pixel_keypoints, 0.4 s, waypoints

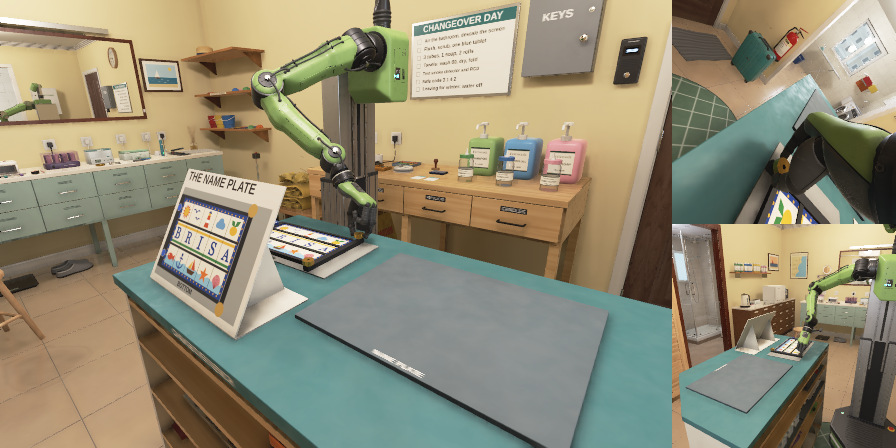R 65 23 969, -11 99 10, 84 14 -52, 12, tips 15 28 125, 15 66 126, 6 43 74, -10 41 66. Base. Camera 367, -3 -95 -32

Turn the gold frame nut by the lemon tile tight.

R529446495520509498526512501t501511496i502487496m500500495r500500495 B500500500
